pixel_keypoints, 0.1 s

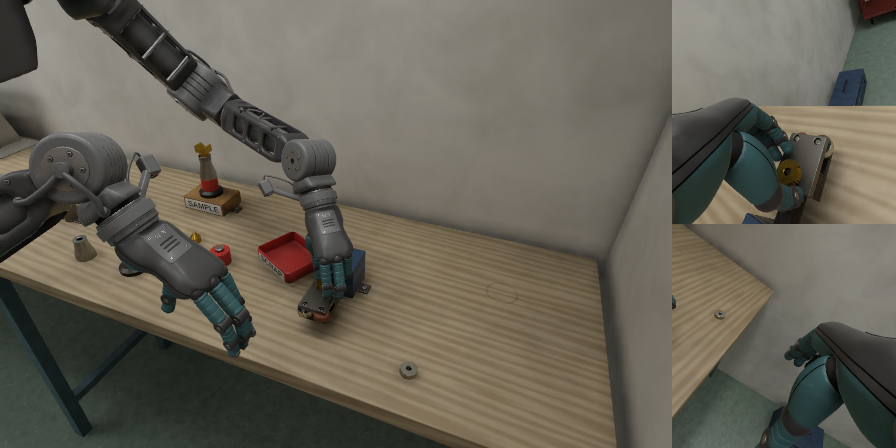R -161 117 540, 1 83 56, 92 22 -34, 96, tips 15 -12 123, 21 106 124, 4 106 125, -13 107 122. L -19 107 777, 2 84 55, -38 -50 78, 38, tips 15 -20 124, 24 -73 125, 7 -73 125, -10 -40 67. Base. Camera 597, -1 -83 -56

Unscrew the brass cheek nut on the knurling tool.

R351522500 L487505499482572503495605498t500500500i500499500m499499500r500500499 B500500500
